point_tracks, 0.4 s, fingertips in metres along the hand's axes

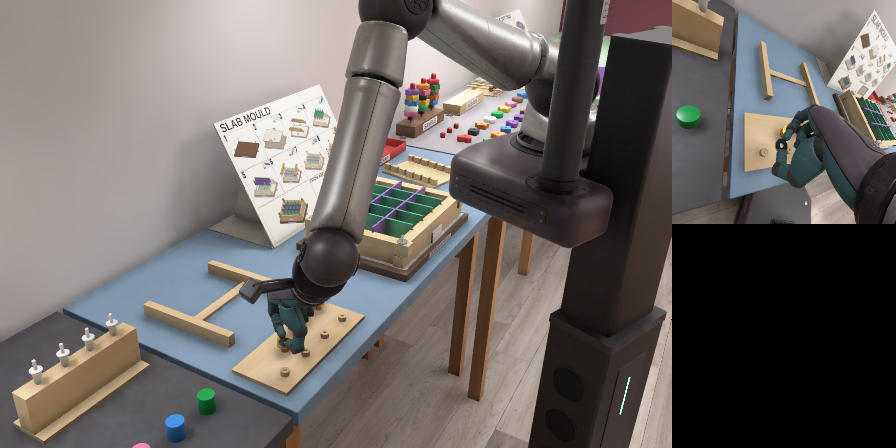R -77 189 1015, -1 90 44, -47 -39 79, 7, tips 18 30 107, 18 60 108, 7 44 65, -10 41 58, -22 40 53. Base. Camera 1524, 1 -90 -44
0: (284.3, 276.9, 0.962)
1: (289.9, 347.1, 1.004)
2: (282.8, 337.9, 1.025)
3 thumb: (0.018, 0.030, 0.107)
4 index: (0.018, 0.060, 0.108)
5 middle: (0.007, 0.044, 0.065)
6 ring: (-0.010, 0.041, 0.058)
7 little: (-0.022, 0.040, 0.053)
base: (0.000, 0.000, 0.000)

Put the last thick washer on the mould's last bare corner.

0: (302.8, 230.1, 1.032)
1: (305.6, 297.3, 1.074)
2: (302.9, 290.2, 1.095)
3 thumb: (0.018, 0.031, 0.105)
4 index: (0.019, 0.056, 0.106)
5 middle: (0.007, 0.044, 0.064)
7 little: (-0.022, 0.041, 0.052)
